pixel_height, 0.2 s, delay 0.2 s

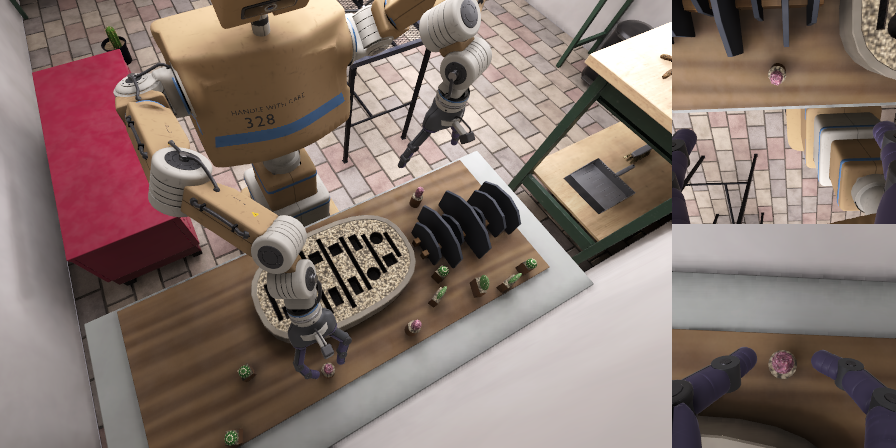R 3 760 71, 26 83 -50, -88 0 -47, 40, tips 0 -28 146, 0 28 147. L 235 635 525, 0 100 0, -89 0 -46, 126, tips 0 75 146, 0 -74 147. Base. Camera 872, 2 89 46, 100 -3 0

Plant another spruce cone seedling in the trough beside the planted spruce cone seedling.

R326365099500500500501t500499500i500500499 L428150237 B500500500
